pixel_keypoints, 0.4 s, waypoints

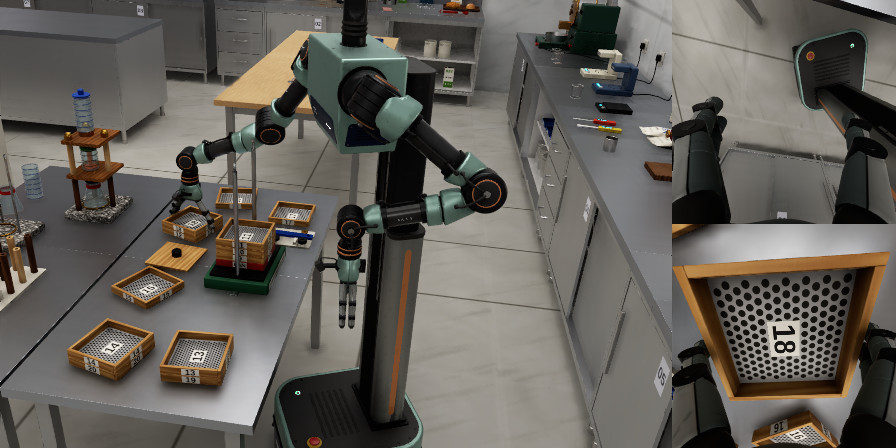R -507 -11 2278, -4 89 45, -87 -25 42, 126, tips 0 -86 139, 12 85 139, -12 86 139. L 26 206 1635, -4 89 45, 0 -45 89, 126, tips 0 75 145, 12 -74 147, -12 -74 147. Base. Camera 1085, 4 -89 -45

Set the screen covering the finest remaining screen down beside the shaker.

R355447499t500530510i500477509m500475509 L512559500 B500500500
